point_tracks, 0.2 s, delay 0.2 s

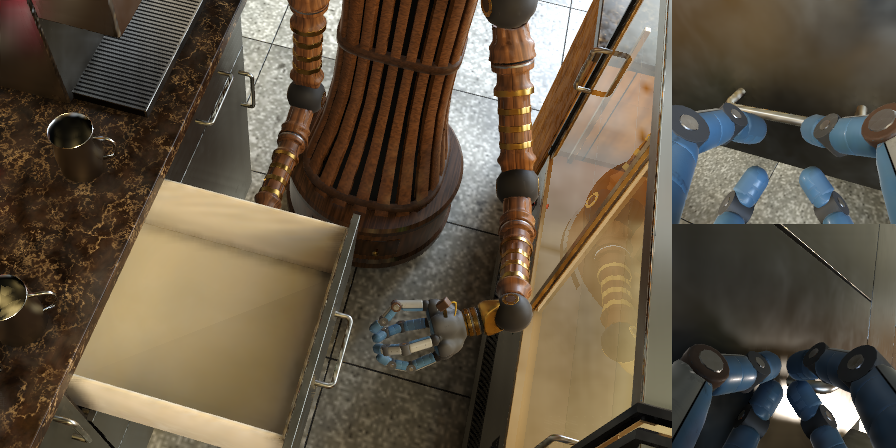R -411 187 1936, -75 67 1, 33 38 -86, 14, tips 0 -17 179, 17 0 178, 0 17 179, -16 1 179. L 95 251 1574, -97 23 7, -24 -95 -18, 44, tips 0 32 179, 32 0 179, 0 -32 179, -32 0 179. Camera 2325, 6 -49 -87
0: (211.6, 264.2, 1.936)
1: (176.4, 291.8, 1.951)
2: (178.3, 297.9, 1.922)
3: (0.000, -0.017, 0.179)
4: (0.017, 0.000, 0.178)
5: (0.000, 0.017, 0.179)
6: (-0.016, 0.001, 0.179)
10: (435.5, 328.8, 1.565)
11: (376.5, 327.3, 1.568)
12: (383.4, 355.2, 1.580)
13: (0.000, 0.032, 0.179)
14: (0.032, 0.000, 0.179)
15: (0.000, -0.032, 0.179)
16: (-0.032, 0.000, 0.179)

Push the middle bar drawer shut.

0: (217.2, 265.6, 1.935)
1: (181.5, 291.6, 1.960)
2: (184.7, 301.3, 1.914)
3: (0.000, -0.029, 0.179)
4: (0.029, 0.000, 0.178)
5: (0.000, 0.029, 0.179)
6: (-0.042, -0.003, 0.181)
10: (435.0, 328.8, 1.565)
11: (376.0, 327.4, 1.568)
12: (382.9, 355.2, 1.580)
